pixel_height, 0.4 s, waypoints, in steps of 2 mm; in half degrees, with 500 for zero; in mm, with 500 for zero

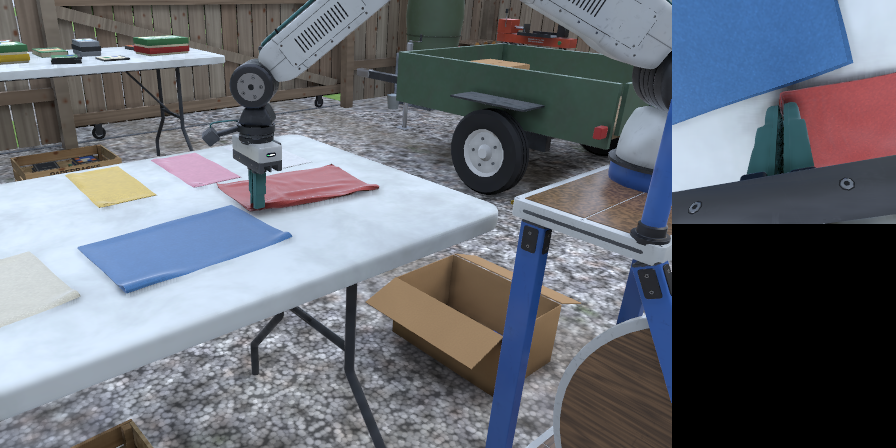R -144 394 1019, -2 100 0, -57 -1 82, 3. Camera 1159, 1 40 92, 100 -2 0

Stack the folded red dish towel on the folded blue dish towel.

R181211393495492521498
